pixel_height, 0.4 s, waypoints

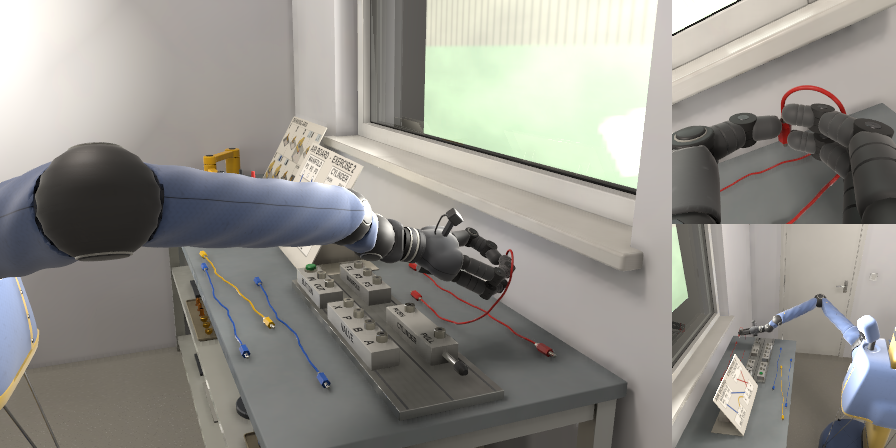R 295 384 1103, 91 29 28, 15 41 -90, 3, tips 0 -14 160, 15 7 160, -15 15 162. Base. Camera 538, 0 27 96, 100 1 0

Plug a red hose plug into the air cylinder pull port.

R512264164468490490497t500521486i500485490m500479488 B500500500
